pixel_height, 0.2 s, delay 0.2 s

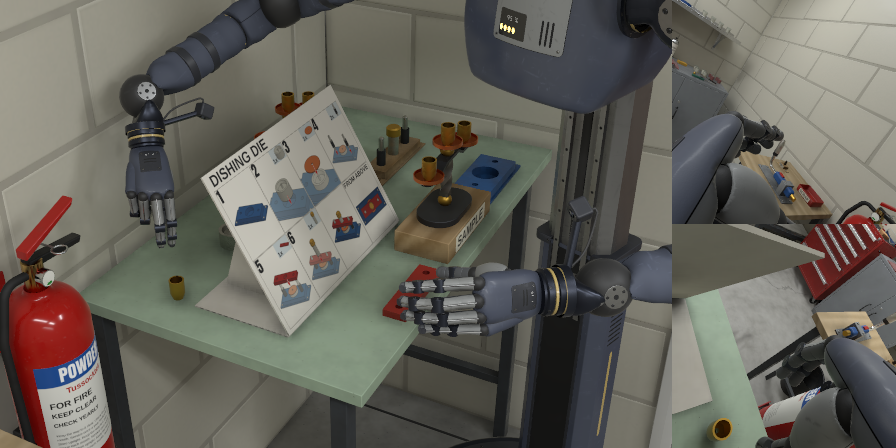R -301 835 1389, -3 100 -1, 23 -1 -97, 59, tips 15 11 124, 24 84 125, 6 86 125, -10 40 67, -21 39 60. L 103 686 1001, -89 18 42, 46 32 83, 96, tips 15 12 123, 21 -106 124, 4 -106 125, -13 -107 122, -28 -104 102. Base. Camera 989, -1 51 86, 100 2 0

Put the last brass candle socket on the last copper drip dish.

R170252096501503497486t500505500i500492500m500492500r500500500l500500500 L426281303 B500500500
